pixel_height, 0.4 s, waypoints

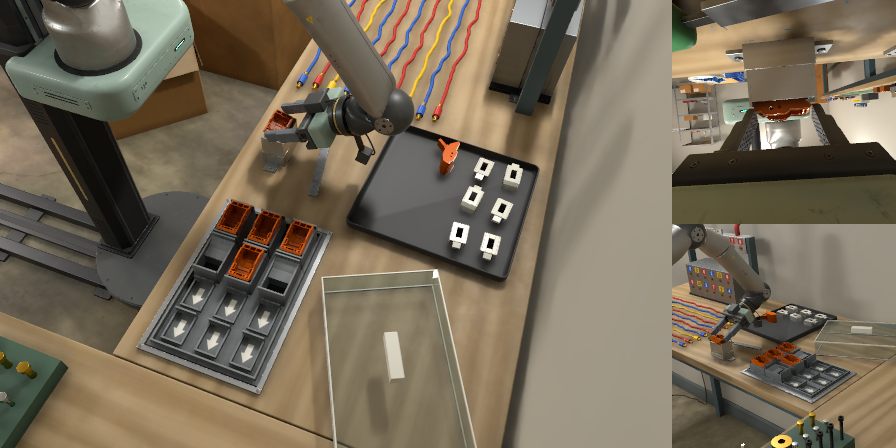R -89 735 743, -85 43 31, -35 -1 -94, 66. Base. Camera 814, 1 82 57, 100 -2 0

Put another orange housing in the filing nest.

R278119083500500499506
